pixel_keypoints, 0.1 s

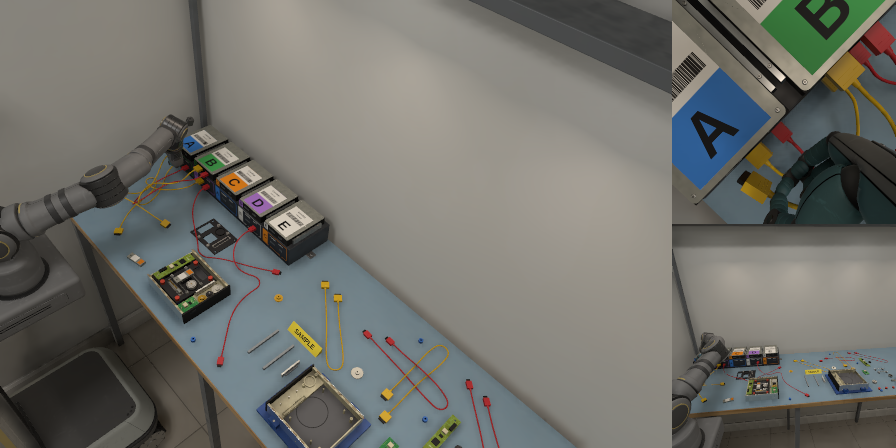R -540 -223 1702, -60 -20 77, 25 87 42, 0, tips 15 34 91, 16 44 92, 6 38 53. Base. Camera 1203, 10 -69 -72

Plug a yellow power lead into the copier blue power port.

R343385491332391499335399497t501510494i502492494m500500500 B500500500
